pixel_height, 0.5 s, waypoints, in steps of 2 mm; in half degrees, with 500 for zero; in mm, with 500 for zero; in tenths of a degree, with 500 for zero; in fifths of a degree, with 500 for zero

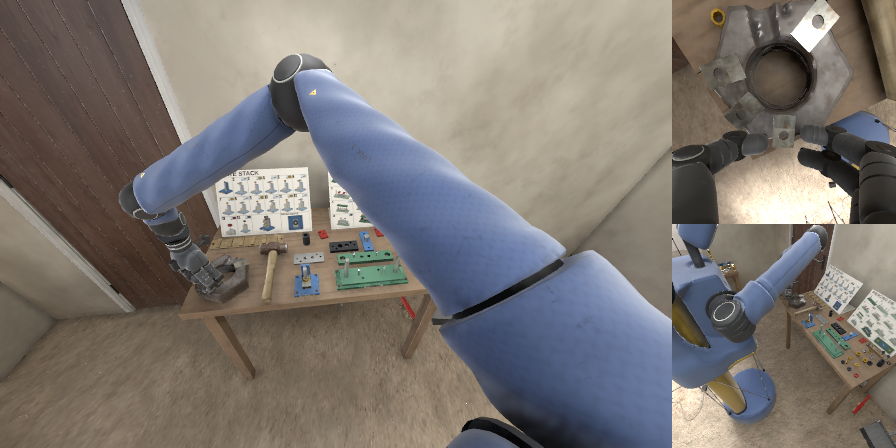R -438 622 460, 1 100 -1, 92 -2 -40, 34, tips 0 -29 158, 15 28 160, -15 27 160. Base. Head -14 38. Camera 1502, 0 62 78, 100 0 0

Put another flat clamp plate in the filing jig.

R206288429500500500501t500499500i500500500m500500500 B500499500
